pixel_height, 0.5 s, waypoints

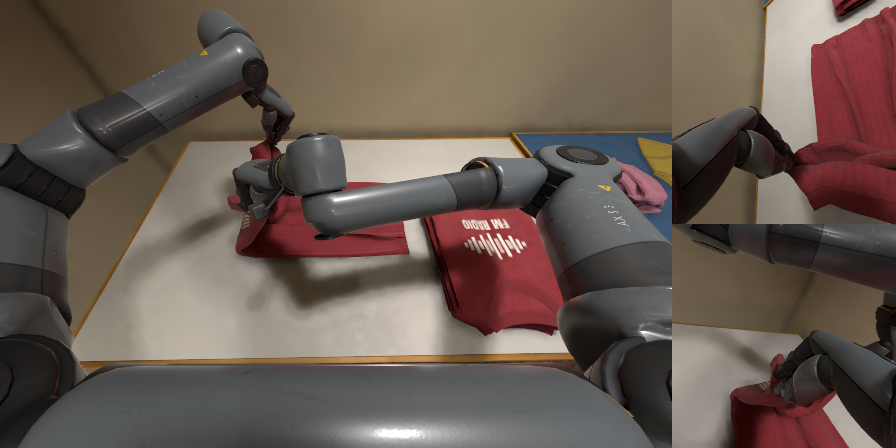R -170 354 293, -32 95 0, -70 -23 67, 0, tips 15 37 124, 24 52 125, 6 51 126, -13 47 121. L -161 348 514, -35 94 1, -76 -28 -58, 0, tips 15 -40 124, 23 -46 124, 6 -53 125, -13 -48 121. Base. Head 0 55. Camera 535, 0 82 57, 100 0 0

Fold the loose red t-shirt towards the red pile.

R231212180500489500500t506535483i498481491m500488493r500500500 L248142186500489501501t507464481i499517491m500513494r500500500 B499500447
